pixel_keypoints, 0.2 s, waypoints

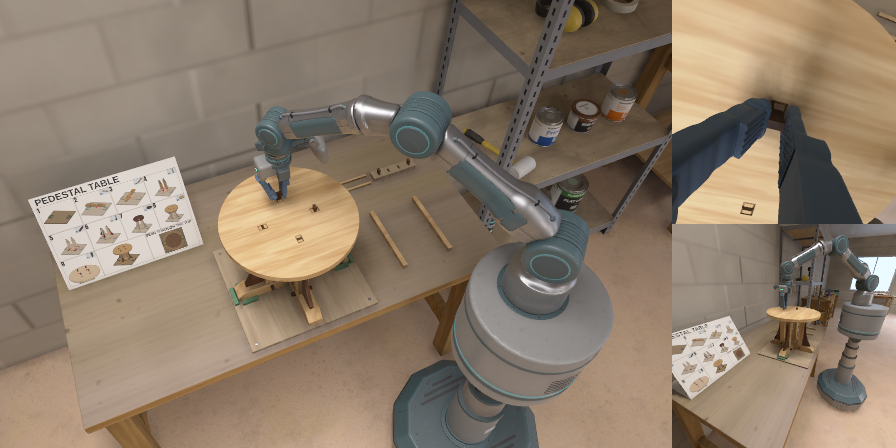R -151 -87 1565, -3 59 81, 91 -32 26, 14. Base. Camera 2247, 2 -62 -79

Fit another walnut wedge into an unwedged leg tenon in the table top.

R442411504440456504448452503 B500500500
